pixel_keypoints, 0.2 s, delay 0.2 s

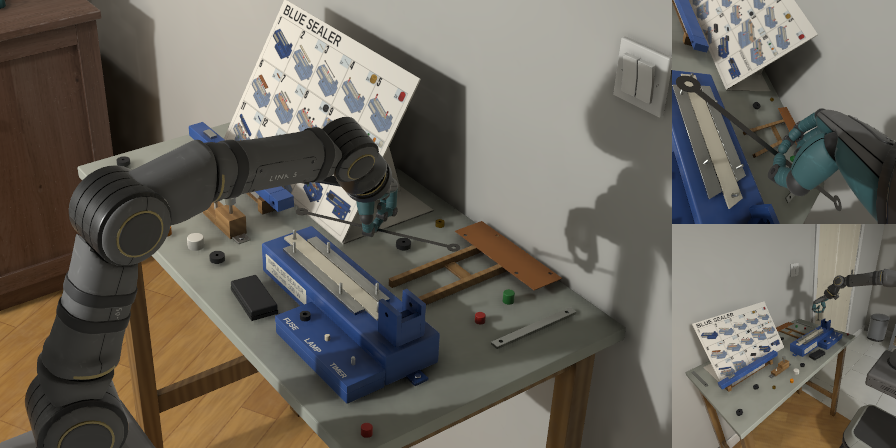R 59 9 1544, 2 83 56, 51 -49 71, 0, tips 15 30 91, 16 44 92, 5 36 55. Base. Camera 1018, 0 -84 -54

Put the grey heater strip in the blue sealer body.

R505406545501515544511508541t500503499i500497498m500500500 B500500500
